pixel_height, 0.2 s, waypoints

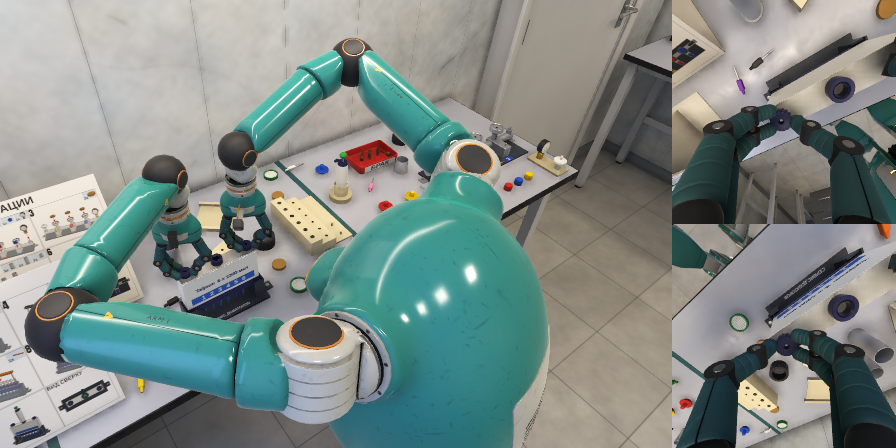R -159 753 756, -1 100 0, -100 -1 -7, 14, tips 0 -15 145, 12 15 146, -12 16 146. L -271 753 673, -1 100 -1, 100 1 8, 14, tips 0 15 145, 12 -16 147, -12 -15 146. Base. Camera 924, 3 67 74, 100 -4 0

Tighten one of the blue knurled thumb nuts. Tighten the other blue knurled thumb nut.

R246242171500555499486t500515493i500488495m500489496 L185269171499555499486t500485493i500513495m500512496 B500500500
